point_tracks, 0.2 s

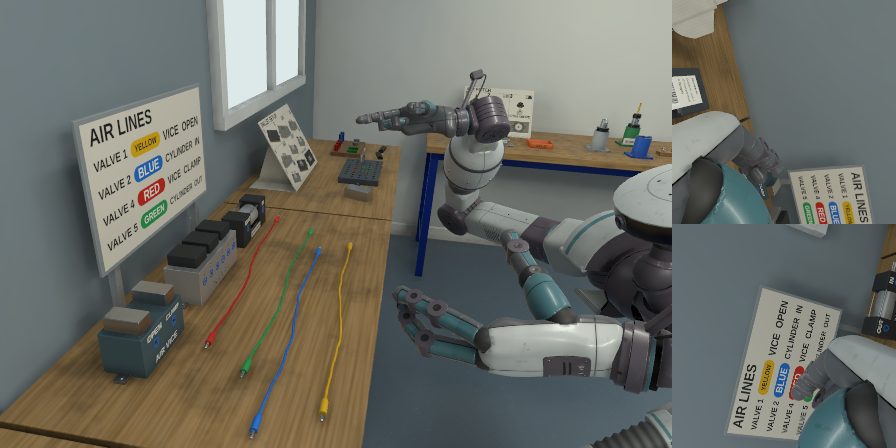R 109 -236 1006, -73 10 -67, -68 1 74, 85, tips 21 -14 152, 21 130 153, 8 54 93. L 142 55 533, -40 -54 74, 87 -48 12, 119, tips 21 13 152, 30 -130 154, 6 -130 154. Base. Camera 657, 5 -91 -41
0: (419.4, 116.4, 1.086)
1: (404.6, 108.5, 0.967)
2: (367.6, 117.7, 1.044)
3: (0.021, -0.014, 0.152)
4: (0.021, 0.130, 0.153)
5: (0.008, 0.054, 0.093)
10: (534.8, 348.4, 0.444)
11: (509.5, 241.6, 0.542)
12: (407.7, 301.7, 0.525)
13: (0.021, 0.013, 0.152)
14: (0.030, -0.130, 0.154)
15: (0.006, -0.130, 0.154)
base: (0.000, 0.000, 0.000)

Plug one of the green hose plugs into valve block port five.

0: (414.6, 117.7, 1.080)
1: (400.2, 113.0, 0.961)
2: (362.8, 121.1, 1.037)
4: (0.021, 0.129, 0.153)
10: (534.6, 348.4, 0.444)
11: (509.4, 241.6, 0.542)
12: (407.6, 301.7, 0.525)
